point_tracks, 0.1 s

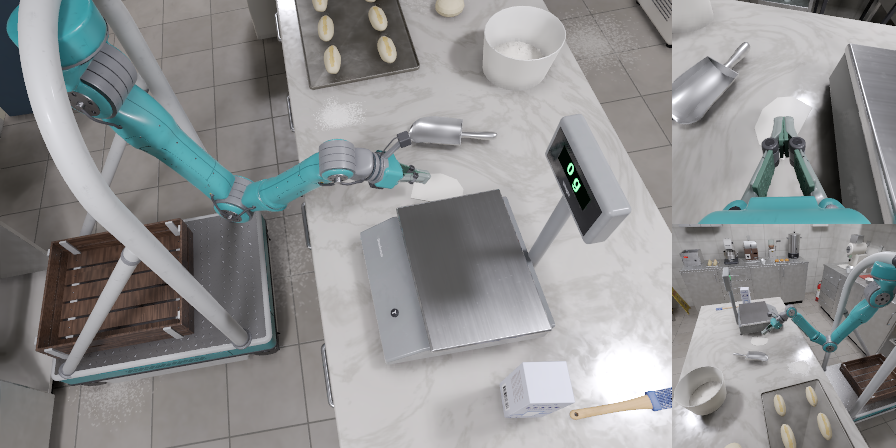R 201 -110 1125, 85 9 51, 26 77 -58, 0. Camera 1930, -10 -47 -88
0: (379.9, 167.8, 1.063)
1: (420.0, 172.6, 1.130)
2: (423.2, 178.8, 1.119)

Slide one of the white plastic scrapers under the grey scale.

0: (382.0, 170.2, 1.072)
1: (421.6, 174.3, 1.140)
2: (424.1, 181.2, 1.130)
